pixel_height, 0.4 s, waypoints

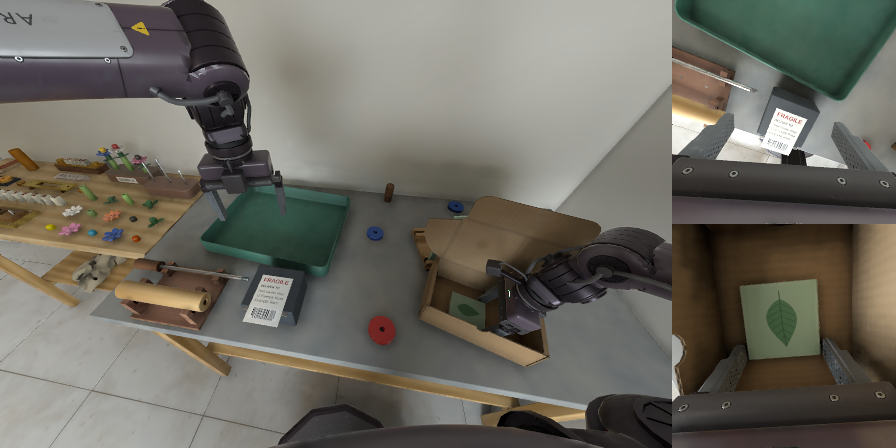R 354 534 225, -21 97 10, 44 0 90, 85. L -171 306 345, 0 100 0, 99 0 13, 110. Base. Camera 552, 0 71 71, 100 0 0

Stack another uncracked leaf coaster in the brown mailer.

R485313025500500500510 L252210246500500500500 B500500500
